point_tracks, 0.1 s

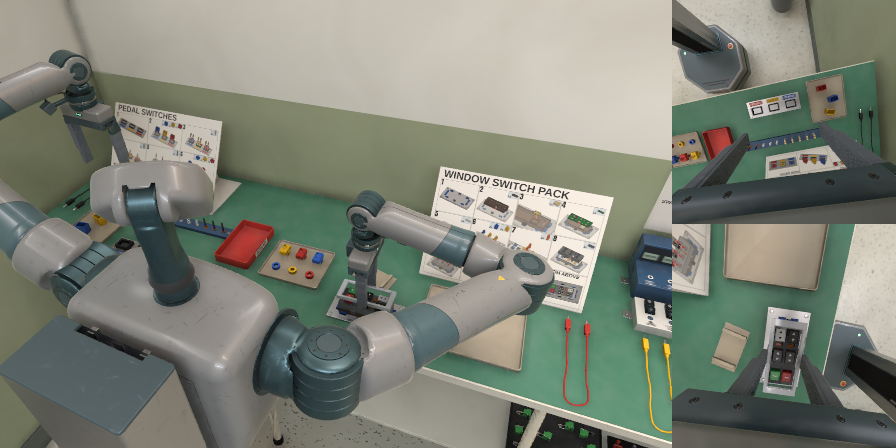R 76 170 1216, 4 77 64, -36 61 -71, 59. L -607 -162 1295, 3 77 64, -91 -25 34, 128. Base. Camera 992, -3 -77 -64
0: (365.7, 256.4, 1.139)
1: (370.7, 280.3, 1.244)
2: (360.5, 302.8, 1.188)
10: (90.0, 120.9, 1.218)
11: (85.3, 156.0, 1.320)
12: (127.0, 167.7, 1.270)
base: (0.000, 0.000, 0.000)

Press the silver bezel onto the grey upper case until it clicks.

0: (363.5, 257.0, 1.144)
1: (369.8, 282.6, 1.244)
2: (360.8, 302.3, 1.195)
10: (90.0, 121.0, 1.219)
11: (85.2, 156.0, 1.321)
12: (127.0, 167.7, 1.271)
